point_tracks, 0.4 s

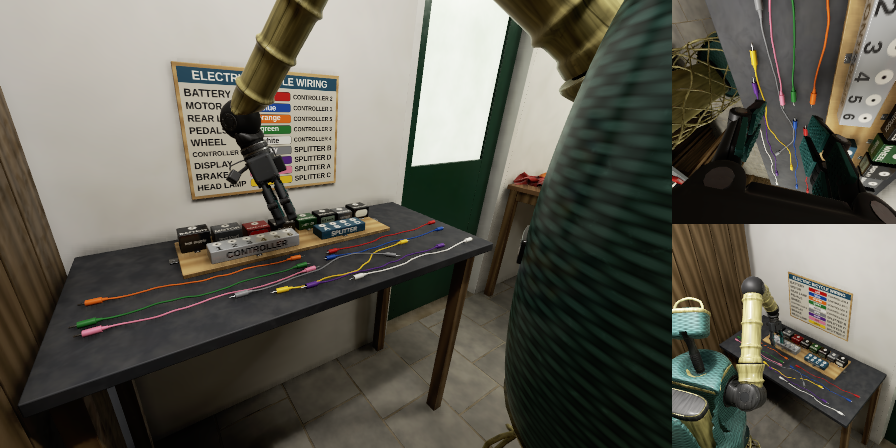R -127 -28 733, 36 88 31, -19 -26 95, 56. Base. Camera 408, 3 -93 -37
0: (261.8, 165.6, 0.696)
1: (283.8, 215.1, 0.697)
2: (282.9, 208.2, 0.769)
base: (0.000, 0.000, 0.000)

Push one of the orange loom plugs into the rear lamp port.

0: (254.2, 177.5, 0.710)
1: (289.1, 217.8, 0.727)
2: (284.9, 209.2, 0.796)
